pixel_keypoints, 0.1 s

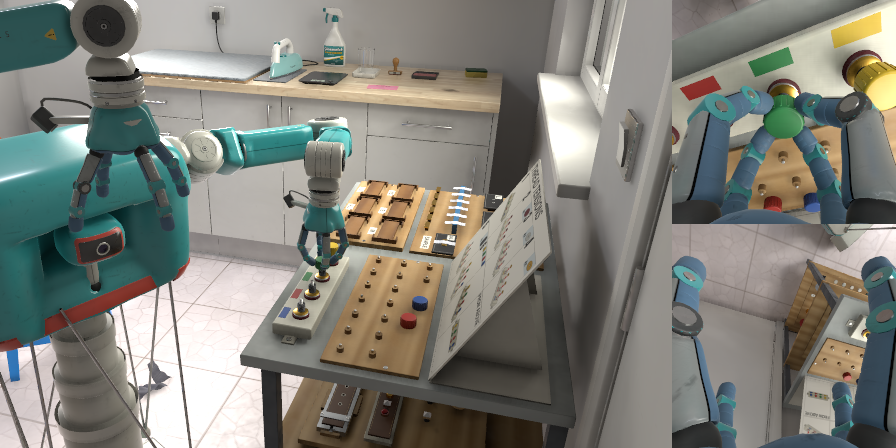R -249 -24 737, -2 91 42, 67 -31 68, 126, tips 0 -73 123, 72 0 123, 0 72 123, -72 0 123. L -27 72 1220, -3 91 42, -17 -42 89, 25, tips 0 20 123, 20 0 123, 0 -19 123, -19 0 122. Base. Camera 1450, 2 -91 -42

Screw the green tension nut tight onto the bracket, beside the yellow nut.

R284326500 L487469500481543501490559499t500502500i502500500m500498500r498500500
